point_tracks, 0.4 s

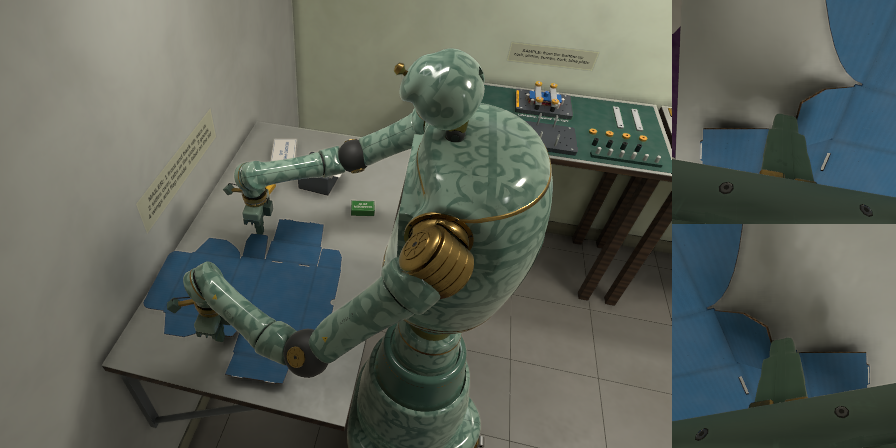R -226 17 1515, 0 70 71, 17 -70 69, 0. L -288 277 1258, 0 72 70, 17 -69 71, 0. Base. Camera 1145, 1 -70 -71
0: (254.5, 199.2, 1.430)
1: (258.1, 231.2, 1.508)
2: (259.9, 226.4, 1.522)
10: (210.5, 305.9, 1.174)
11: (219.9, 331.7, 1.265)
12: (217.2, 338.5, 1.250)
base: (0.000, 0.000, 0.000)

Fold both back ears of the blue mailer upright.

0: (254.9, 198.6, 1.435)
1: (258.5, 230.6, 1.514)
2: (260.3, 225.8, 1.528)
10: (209.8, 308.6, 1.172)
11: (219.4, 333.9, 1.263)
12: (216.7, 340.8, 1.249)
